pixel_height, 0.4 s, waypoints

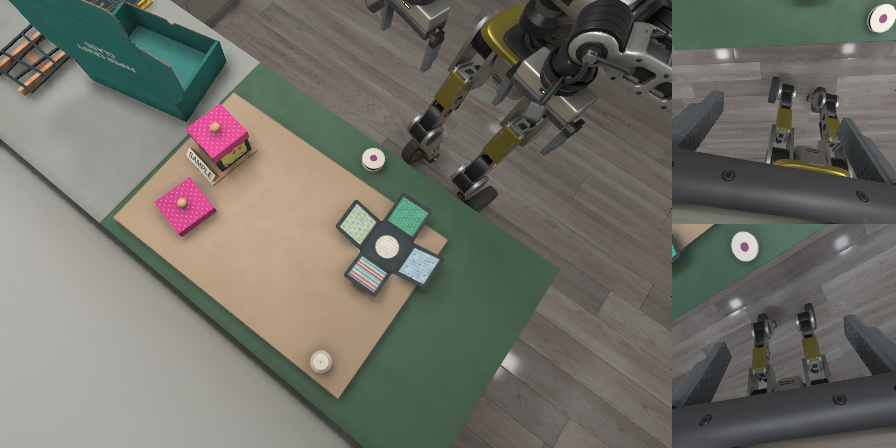R 144 654 565, 0 100 0, -60 0 80, 110. L 333 627 378, 0 100 0, -60 0 80, 110. Base. Camera 944, 1 96 30, 100 -1 0

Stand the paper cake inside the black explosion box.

R404044289500500500500 L521123316500500500500 B582502532
